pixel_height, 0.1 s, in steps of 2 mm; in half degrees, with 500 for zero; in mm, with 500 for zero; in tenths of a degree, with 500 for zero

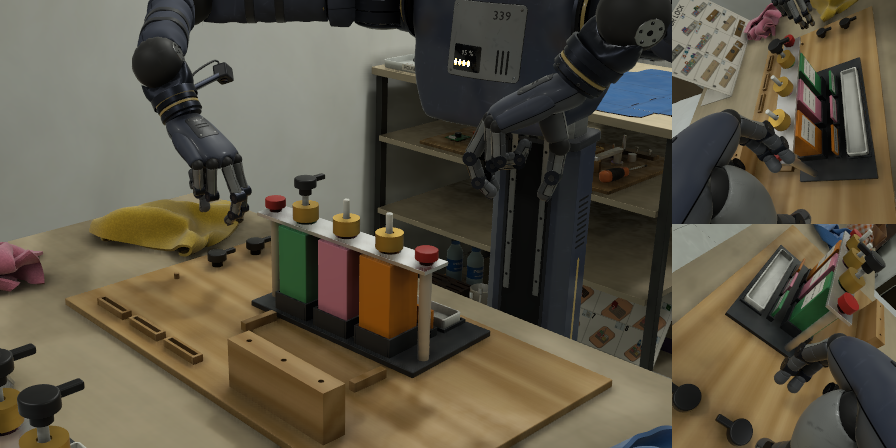R -165 470 1318, 0 100 0, 71 0 -71, 50, tips 15 14 124, 24 79 125, 6 79 125, -10 41 65, -22 39 60. L 201 343 1037, 0 100 0, 95 0 -31, 42, tips 15 -18 124, 24 -75 125, 6 -75 125, -10 -40 66, -21 -39 60. Base. Camera 1371, 0 35 94, 100 0 0

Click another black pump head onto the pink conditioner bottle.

R215227434500503501499t500500500i500500500m500500500r500500500l501500499 L517186513500500500499t500500500i500500500m500500500r500500500l500500500
